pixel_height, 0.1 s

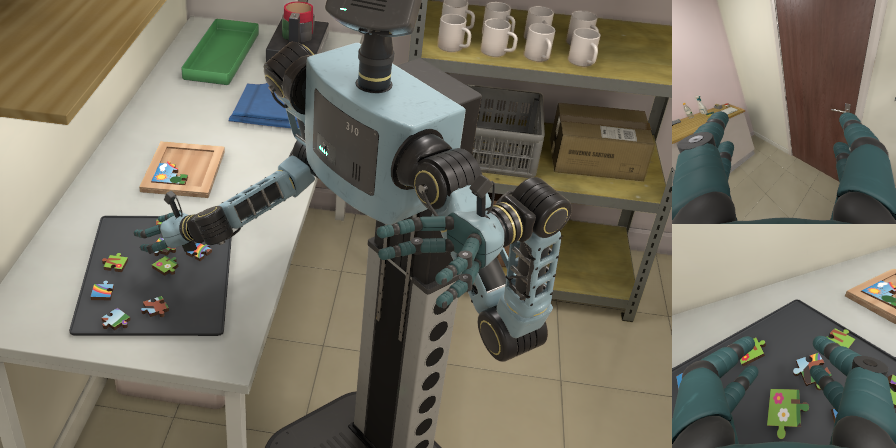R -371 1291 1645, -71 51 49, 60 5 80, 60, tips 19 -38 131, 19 38 131, -19 38 131, -19 -38 131. L 136 754 912, -84 7 -53, -52 12 84, 112, tips 19 66 131, 19 -66 131, -19 -66 131, -19 66 131. Base. Camera 1381, 3 60 80, 100 -4 0

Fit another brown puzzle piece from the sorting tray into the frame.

R164240089499504488501t500500500i500500500m500500500r500500500 L414263627500500500500 B500500500
